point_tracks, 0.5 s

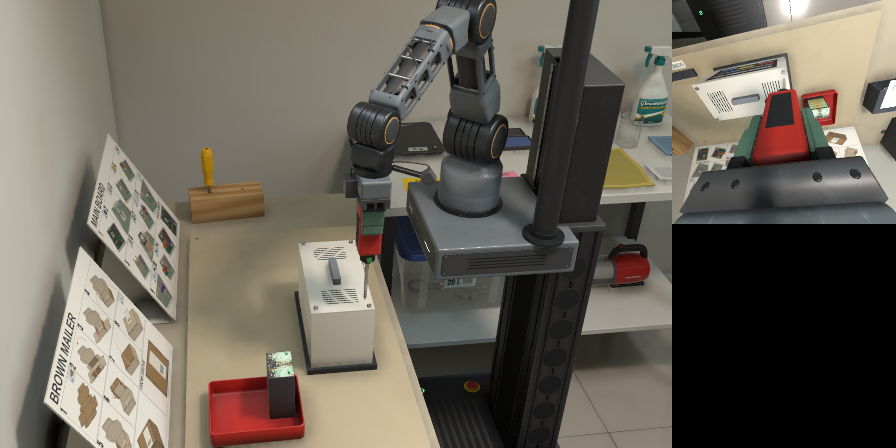R 61 -6 1485, -2 86 51, 14 51 -85, 42. Base. Camera 1920, 2 -85 -52
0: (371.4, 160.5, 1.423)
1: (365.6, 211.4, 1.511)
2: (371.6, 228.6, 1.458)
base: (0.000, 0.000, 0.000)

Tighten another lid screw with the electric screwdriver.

0: (322.7, 163.2, 1.411)
1: (320.2, 215.7, 1.495)
2: (323.8, 230.3, 1.451)
